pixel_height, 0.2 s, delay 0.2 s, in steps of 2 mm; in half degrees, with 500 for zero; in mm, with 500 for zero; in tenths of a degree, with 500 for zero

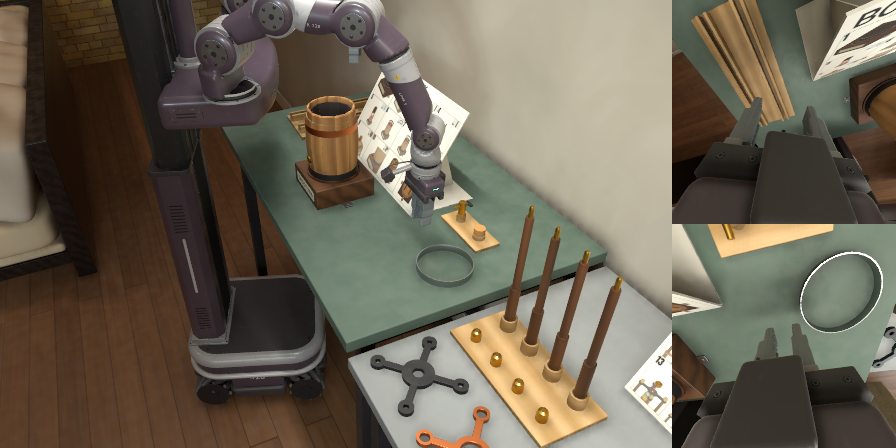R 172 815 1099, -1 100 1, 39 2 -92, 24. L 35 650 1704, -1 100 -2, -15 -2 -99, 60. Base. Camera 1684, -2 60 80, 100 4 0

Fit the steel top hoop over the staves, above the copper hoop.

R433237414498501499503 L383065488501547499523 B500500500
